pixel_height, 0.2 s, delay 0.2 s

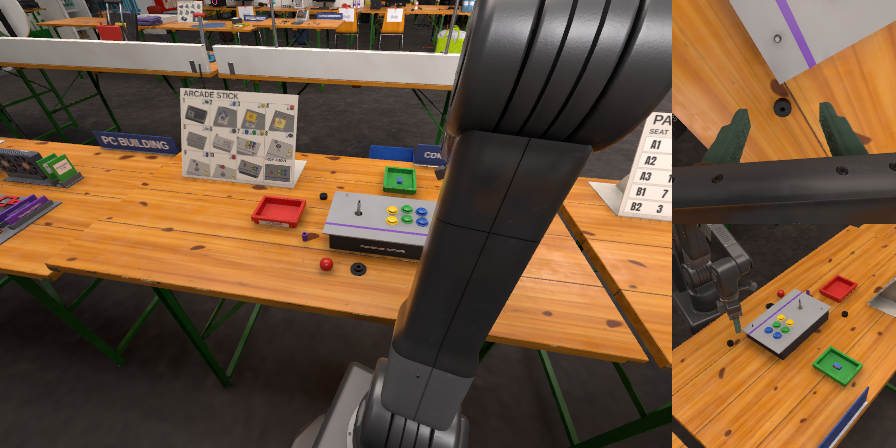R 293 465 469, 0 100 0, 57 0 82, 65. Base. Camera 569, 0 67 75, 100 0 0

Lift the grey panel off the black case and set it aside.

R426212124500475501508 B500500500
